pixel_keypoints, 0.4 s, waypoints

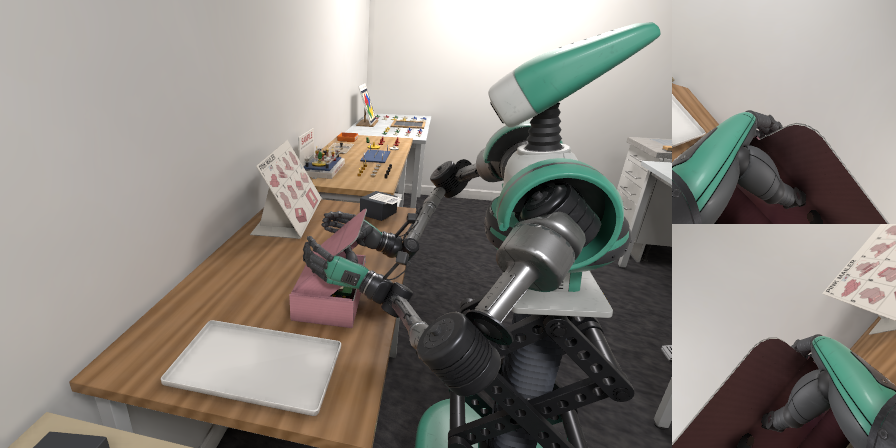R 2 8 1138, -79 3 -61, -51 -59 63, 81, tips 14 -2 124, 21 94 126, 4 94 125, -12 94 122, -27 97 106. L -23 48 1039, -41 -56 72, 85 6 53, 82, tips 13 3 124, 21 -94 126, 4 -94 126, -12 -94 122, -27 -97 106. Base. Camera 1437, 1 -92 -40

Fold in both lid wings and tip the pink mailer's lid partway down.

R539511499517533494496495503t501493500i500506499m500506500r500506500l498502499 L520583506517536507478536501t503506500i500493500m500493500r500493500l498498499 B501500500
